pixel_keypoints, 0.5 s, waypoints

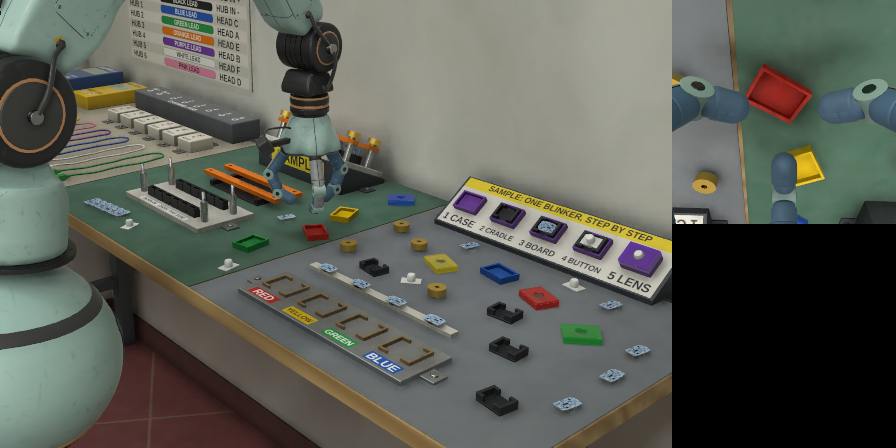R -41 -29 1395, 0 93 36, -23 -35 91, 47, tips 0 -32 133, 27 16 133, -27 16 133. Base. Camera 1327, 0 -93 -36

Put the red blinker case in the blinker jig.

R477374501482495499473472502t500500500i500500500m500500500 B500500500
